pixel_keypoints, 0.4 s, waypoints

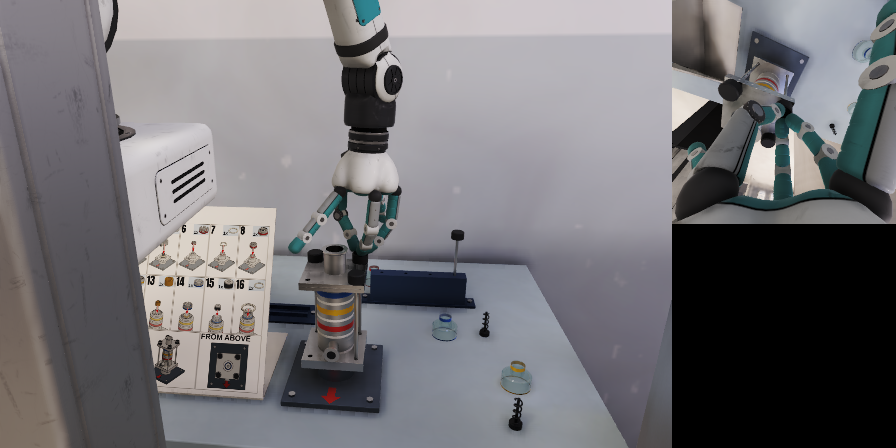R 40 32 798, -5 96 29, 78 22 -59, 5, tips 0 -12 147, 113 -36 129, 5 8 145, -8 6 146, -113 -37 129. Base. Camera 520, -1 -94 -34

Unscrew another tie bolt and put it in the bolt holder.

R528426505517537492529537515t500503499i500500500m501500502r505504501l500500500 B500500500
